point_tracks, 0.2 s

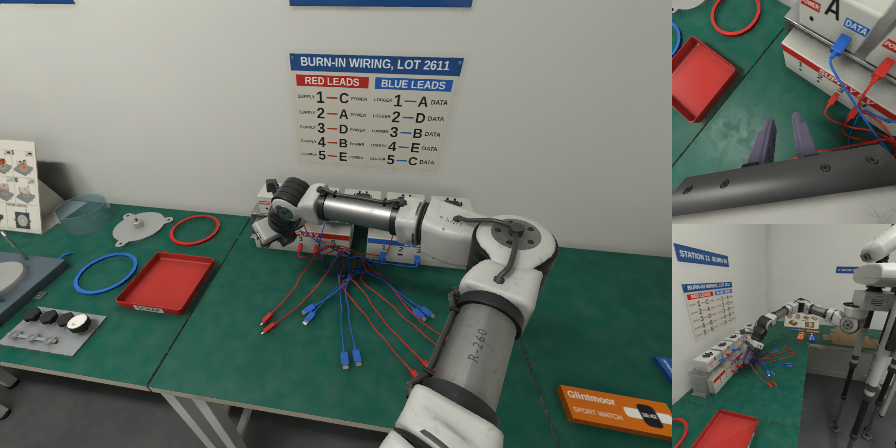R -160 40 752, -36 39 85, 76 -41 51, 23. Base. Head 7 39. Camera 658, 0 -78 -63
0: (281.3, 220.0, 0.650)
1: (264.1, 242.7, 0.742)
2: (278.8, 235.3, 0.763)
base: (0.000, 0.000, 0.000)
head: (0.126, 0.675)

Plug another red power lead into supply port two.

0: (288.0, 225.6, 0.654)
1: (264.9, 253.8, 0.728)
2: (275.9, 243.4, 0.757)
